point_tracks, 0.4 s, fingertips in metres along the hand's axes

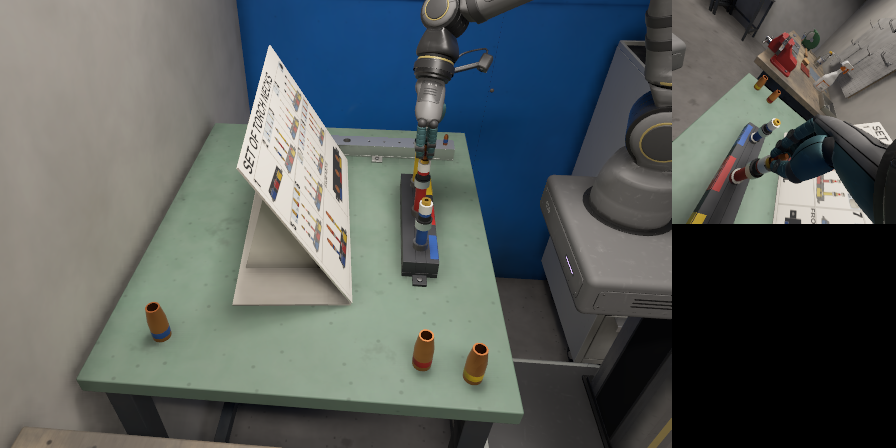R 152 -123 858, 0 76 65, -33 61 -72, 1, tips 12 32 104, 20 45 105, 5 47 105. Base. Camera 627, 0 -77 -64
0: (434.4, 82.8, 0.780)
1: (426.8, 146.7, 0.865)
2: (424.2, 153.1, 0.850)
3 thumb: (0.012, 0.032, 0.104)
4 index: (0.020, 0.045, 0.105)
5 middle: (0.005, 0.047, 0.105)
base: (0.000, 0.000, 0.000)

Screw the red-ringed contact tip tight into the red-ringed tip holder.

0: (434.8, 82.7, 0.780)
1: (431.8, 149.1, 0.859)
2: (420.6, 150.6, 0.855)
3 thumb: (0.014, 0.041, 0.101)
4 index: (0.019, 0.041, 0.104)
5 middle: (0.005, 0.043, 0.103)
